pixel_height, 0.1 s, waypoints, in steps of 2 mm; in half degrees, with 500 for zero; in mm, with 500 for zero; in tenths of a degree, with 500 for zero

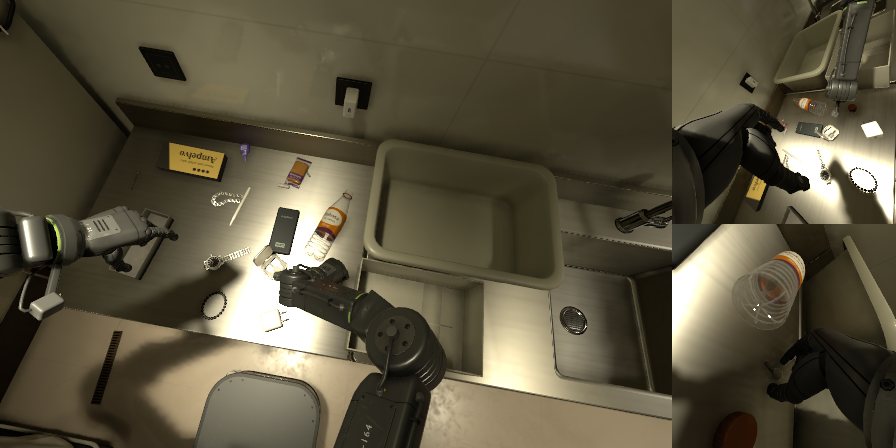R 35 853 190, 26 95 -17, 57 0 82, 19, tips 12 18 104, 13 62 106, 5 37 62, -8 34 55, -18 33 50. L -279 512 158, 0 100 0, -76 0 -65, 48, tips 13 2 104, 13 -80 105, 5 -37 62, -9 -34 55, -18 -33 50. Base. Camera 1666, 4 92 38, 100 -5 0

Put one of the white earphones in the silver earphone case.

R334279405500500500498t500502500i500497500m500500499r500500500l500500500 L149250576500500500501t500500500m500500500r500500499l500500500 B500500500
